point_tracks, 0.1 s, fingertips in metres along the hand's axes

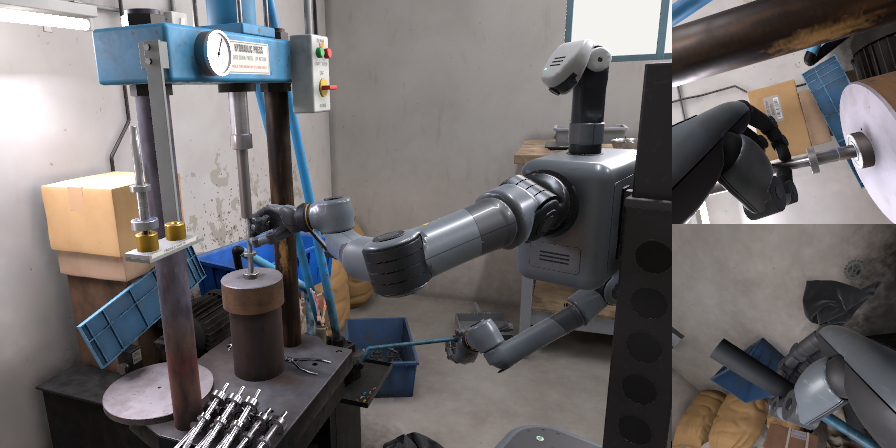R 365 343 1600, -18 -23 96, -2 97 23, 18, tips 16 29 124, 25 63 124, 6 64 125, -14 64 121. L -204 36 1225, -88 45 -19, 38 40 -83, 0, tips 18 -33 108, 24 -53 109, 6 -45 65, -14 -43 57. Base. Camera 1168, -4 -97 -24
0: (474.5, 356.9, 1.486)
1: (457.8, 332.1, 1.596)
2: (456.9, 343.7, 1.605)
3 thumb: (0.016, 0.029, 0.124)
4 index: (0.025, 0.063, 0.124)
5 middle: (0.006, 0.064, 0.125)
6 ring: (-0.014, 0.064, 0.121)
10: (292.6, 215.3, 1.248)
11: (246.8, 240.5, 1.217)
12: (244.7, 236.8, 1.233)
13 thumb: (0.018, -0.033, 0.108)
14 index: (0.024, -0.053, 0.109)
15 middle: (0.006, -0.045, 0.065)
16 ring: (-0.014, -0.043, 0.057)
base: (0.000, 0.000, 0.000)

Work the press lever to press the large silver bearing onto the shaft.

0: (474.8, 358.1, 1.487)
1: (457.9, 335.6, 1.599)
2: (457.4, 342.5, 1.604)
3 thumb: (0.017, 0.042, 0.121)
4 index: (0.025, 0.064, 0.125)
5 middle: (0.006, 0.064, 0.124)
10: (292.7, 215.2, 1.249)
11: (246.9, 240.2, 1.218)
12: (244.8, 236.5, 1.234)
13 thumb: (0.018, -0.038, 0.106)
14 index: (0.024, -0.047, 0.106)
16 ring: (-0.013, -0.042, 0.057)
